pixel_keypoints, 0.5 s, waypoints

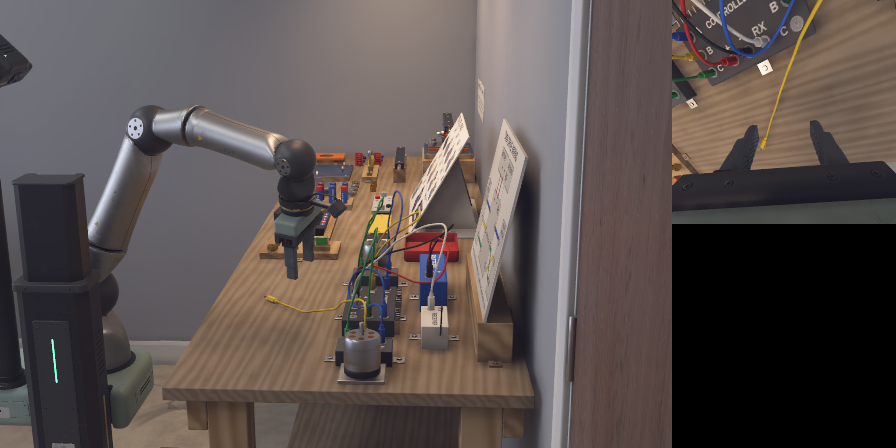R -69 77 1821, 2 87 49, -41 46 -79, 60. Base. Camera 670, -2 -97 -26

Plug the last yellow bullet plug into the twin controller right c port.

R471481522468533529439552536 B500500500
